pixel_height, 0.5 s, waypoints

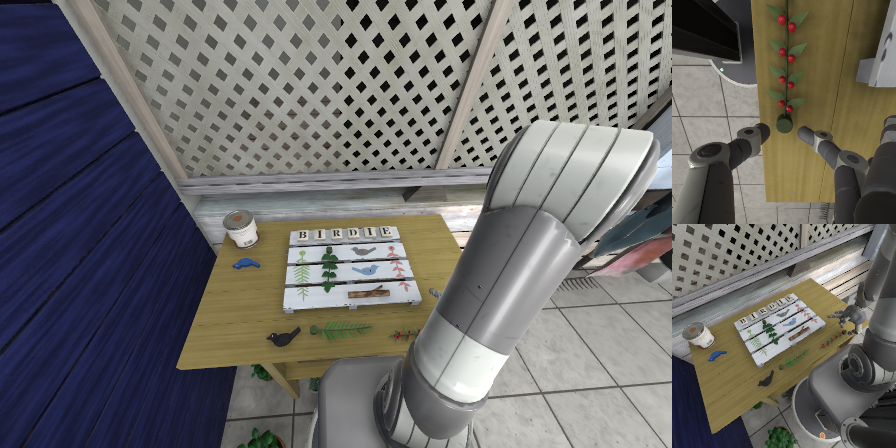R 381 759 271, 0 100 0, -2 0 100, 37, tips 0 -31 176, 30 125 157, 0 29 178, -30 124 157. Base. Camera 810, 0 71 70, 100 0 0

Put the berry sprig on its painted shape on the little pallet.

R449330024500500500488t500506500i500499500m500494500r500501500 B500500500
